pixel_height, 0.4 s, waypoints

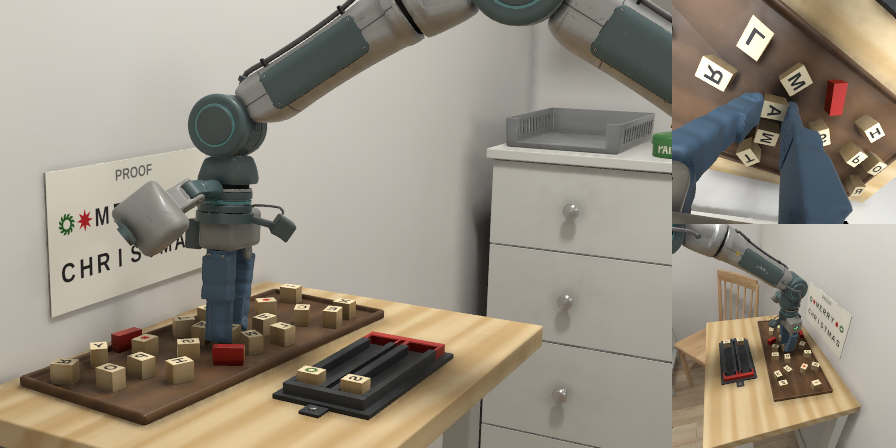R -135 367 1151, -3 99 -10, -33 -10 -94, 24. Camera 394, 0 20 98, 100 -1 0

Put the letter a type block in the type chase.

R222305060500504500491
